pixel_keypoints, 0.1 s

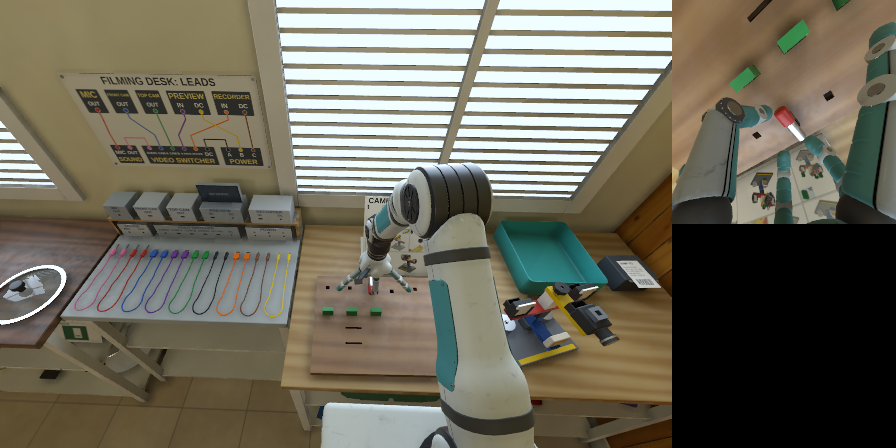R 124 196 997, 0 71 71, 3 -71 71, 54, tips 0 -35 147, 112 -37 129, 20 28 146, -21 28 146, -113 -36 129. Base. Camera 1720, 0 -70 -71

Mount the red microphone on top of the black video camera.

R539553503536602500535570506t500500500i501500500m500500500r500500500l500500500 B500500500
